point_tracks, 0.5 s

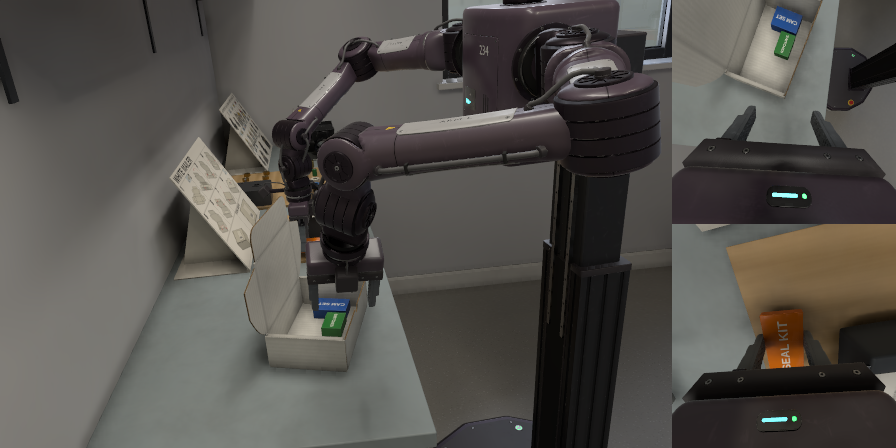R -83 48 1430, 8 92 37, 3 -38 93, 53. L 12 121 879, 0 69 72, 100 -6 6, 80. Base. Camera 1476, -8 -92 -38
0: (298.1, 197.9, 1.385)
1: (301.9, 247.1, 1.396)
2: (304.2, 235.7, 1.464)
10: (343.4, 249.1, 0.793)
11: (373.4, 296.4, 0.882)
12: (311.4, 300.9, 0.876)
base: (0.000, 0.000, 0.000)

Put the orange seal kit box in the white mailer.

0: (294.7, 166.6, 1.354)
1: (298.8, 216.2, 1.371)
2: (300.9, 207.6, 1.427)
10: (343.9, 248.8, 0.793)
11: (373.8, 296.1, 0.882)
12: (311.8, 300.6, 0.876)
